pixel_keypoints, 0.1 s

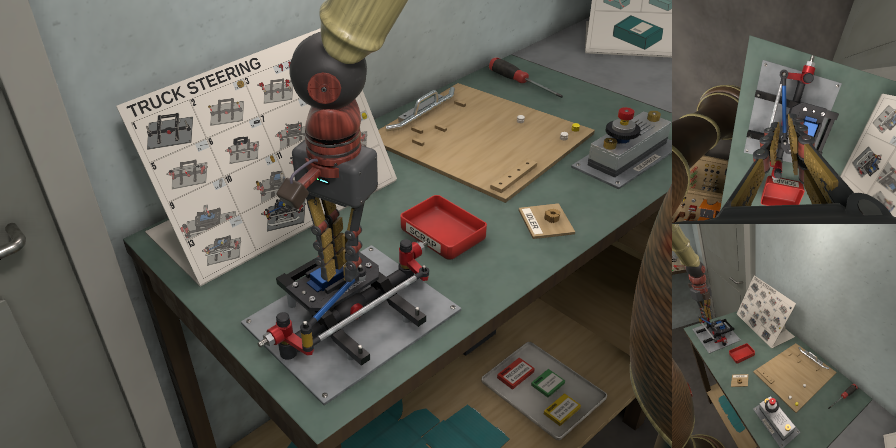R 8 52 927, 6 78 63, -83 -31 46, 14. Base. Camera 1621, -7 -79 -61

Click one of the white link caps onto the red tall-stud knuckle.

R526403524545523519514509523 B500500500
